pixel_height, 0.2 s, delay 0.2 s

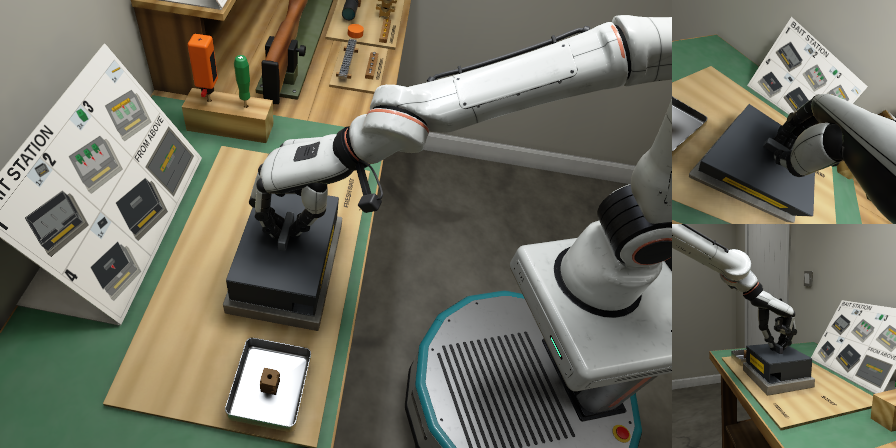R -38 717 566, -7 100 0, -98 -7 18, 8, tips 21 55 176, 34 84 178, 9 85 177, -15 61 80, -31 59 72. Base. Camera 852, 5 78 63, 100 -6 0

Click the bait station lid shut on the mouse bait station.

R287226135500500500506t500497501i500503500m500503501r501500499l501500501
